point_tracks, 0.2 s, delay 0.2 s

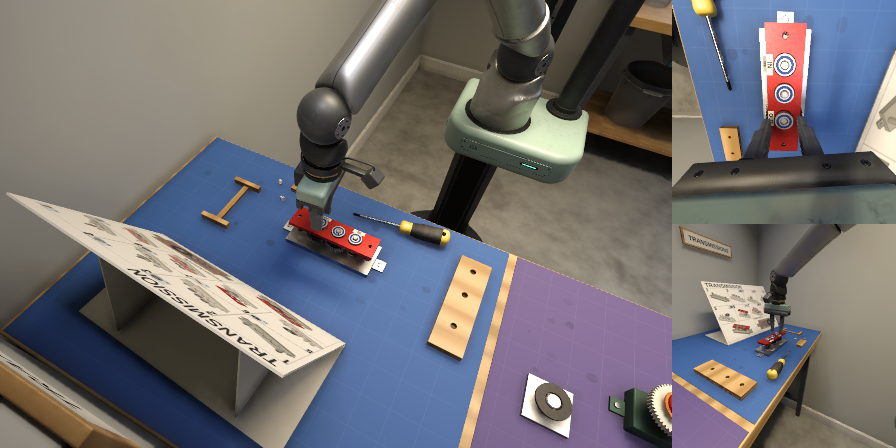R -28 -15 716, -5 61 79, -36 73 -58, 33. Camera 1496, 5 -61 -79
0: (321.6, 168.6, 0.621)
1: (325.4, 205.0, 0.731)
2: (314.7, 225.5, 0.700)

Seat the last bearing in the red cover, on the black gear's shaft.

0: (321.4, 168.7, 0.621)
1: (323.4, 208.4, 0.726)
2: (316.3, 221.9, 0.706)
